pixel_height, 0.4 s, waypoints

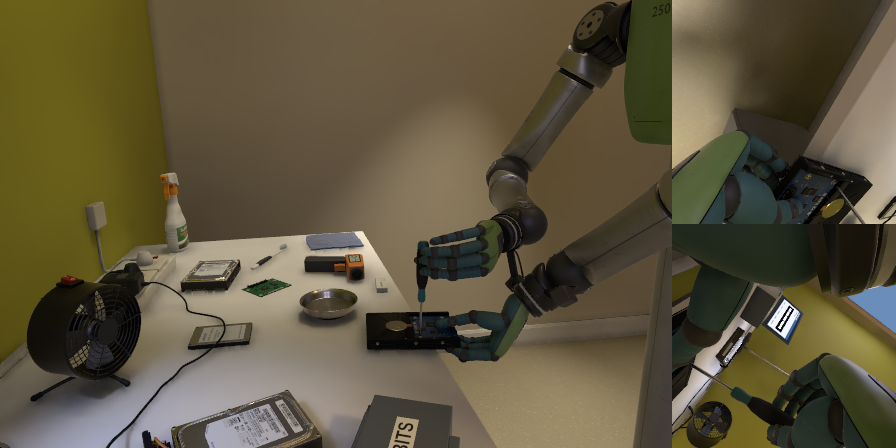R 130 235 675, -100 8 -2, 2 -1 -100, 13, tips 14 30 126, 21 58 124, 4 58 123, -12 66 122, -27 70 109. L 166 369 704, -96 6 29, -1 -98 18, 10, tips 16 -30 126, 22 -57 124, 4 -54 121, -12 -53 120, -28 -62 109. Camera 373, -1 24 97, 100 4 0

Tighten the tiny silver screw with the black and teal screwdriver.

R424263138500470500487t503529490i499488495m501489495r500500501l500500500 L444334002500500500490t499478493i499509497m501505497r500500500l500499500
